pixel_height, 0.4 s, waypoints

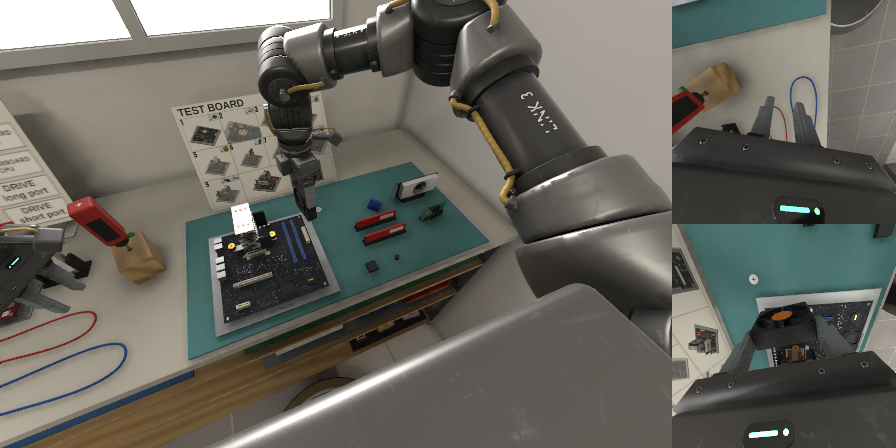R -82 416 445, 0 100 0, 51 0 -86, 79. L -443 384 163, 1 100 0, -2 0 -100, 27. Base. Head -20 51. Camera 571, 0 77 64, 100 0 0

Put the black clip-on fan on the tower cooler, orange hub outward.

R257194196499514501494 L066294188499500499500 B500500500 E501500
